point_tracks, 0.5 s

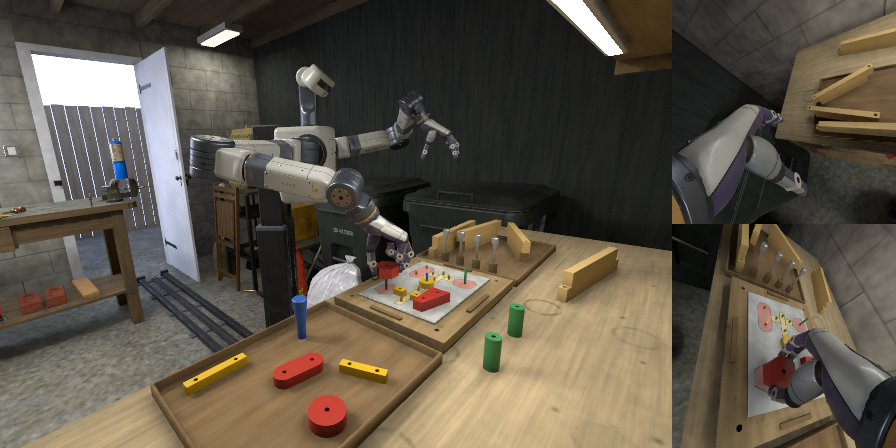R 122 102 785, 3 97 25, 97 -9 24, 45, tips 15 15 124, 23 75 125, 6 75 125, -10 43 56, -22 42 51. L 387 -256 1245, 4 97 24, -99 0 15, 96, tips 15 12 123, 21 -106 124, 4 -106 125, -13 -107 122, -28 -104 102. Base. Camera 384, -4 -97 -24
0: (387.2, 216.9, 0.754)
1: (373.7, 267.8, 0.777)
2: (399.1, 264.5, 0.793)
3: (0.015, 0.015, 0.124)
4: (0.023, 0.075, 0.125)
5: (0.006, 0.075, 0.125)
6: (-0.010, 0.043, 0.056)
7: (-0.022, 0.042, 0.051)
10: (439.5, 121.5, 1.216)
11: (422.3, 155.3, 1.254)
12: (454.2, 154.4, 1.237)
13: (0.015, 0.012, 0.123)
14: (0.021, -0.106, 0.124)
15: (0.004, -0.106, 0.125)
16: (-0.013, -0.107, 0.122)
17: (-0.028, -0.104, 0.102)
base: (0.000, 0.000, 0.000)

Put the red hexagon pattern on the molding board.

0: (387.1, 222.3, 0.758)
1: (376.6, 272.4, 0.782)
2: (396.2, 269.8, 0.794)
3: (0.016, 0.037, 0.120)
4: (0.023, 0.064, 0.123)
5: (0.006, 0.064, 0.122)
6: (-0.010, 0.043, 0.055)
7: (-0.021, 0.041, 0.051)
10: (439.6, 121.6, 1.216)
11: (422.4, 155.4, 1.254)
12: (454.3, 154.5, 1.237)
